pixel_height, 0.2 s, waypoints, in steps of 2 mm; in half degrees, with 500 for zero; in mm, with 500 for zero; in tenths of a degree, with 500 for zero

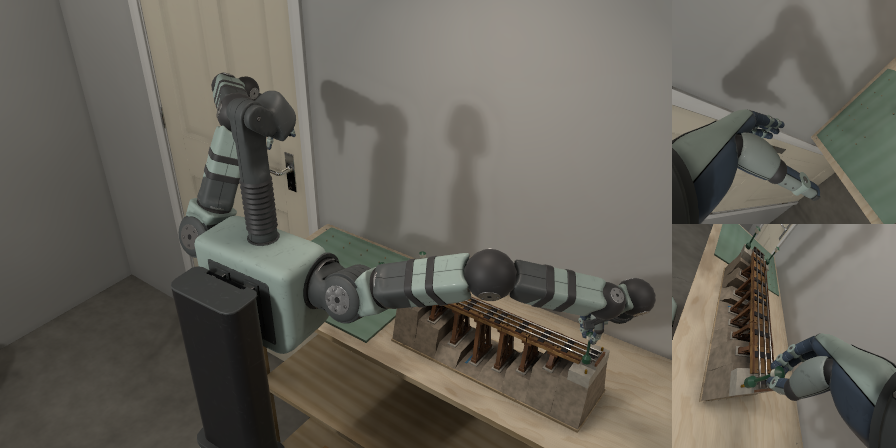R 482 982 1100, 0 100 1, -16 -1 99, 8, tips 13 28 104, 20 48 105, 6 48 105, -9 36 47. L -201 783 1747, 0 100 0, -60 0 -80, 81, tips 13 10 103, 18 -89 104, 3 -89 105, -11 -90 102. Base. Camera 2092, -3 52 85, 100 6 0

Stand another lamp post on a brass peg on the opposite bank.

R590336553500499500492t502512496i499493497m499494497r500500501 L280139655 B500500500
